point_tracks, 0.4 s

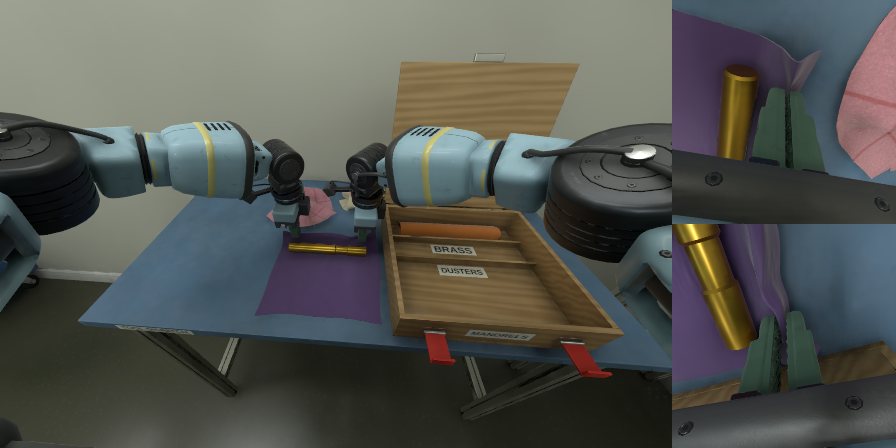R 68 29 584, 2 67 74, 9 -74 67, 7. L -106 20 592, 1 68 73, 9 -73 68, 2. Base. Head 5 42. Camera 451, 0 -74 -67
0: (365.1, 199.5, 0.495)
1: (361.2, 238.0, 0.575)
2: (361.3, 230.0, 0.593)
10: (287.5, 195.6, 0.505)
11: (295.6, 227.7, 0.600)
12: (293.8, 233.9, 0.585)
base: (0.000, 0.000, 0.000)
head: (0.086, 0.732)

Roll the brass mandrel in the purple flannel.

0: (365.6, 199.3, 0.491)
1: (361.6, 237.5, 0.573)
2: (361.7, 229.9, 0.589)
10: (286.7, 195.4, 0.501)
11: (295.0, 227.4, 0.596)
12: (293.3, 233.2, 0.583)
head: (0.084, 0.732)
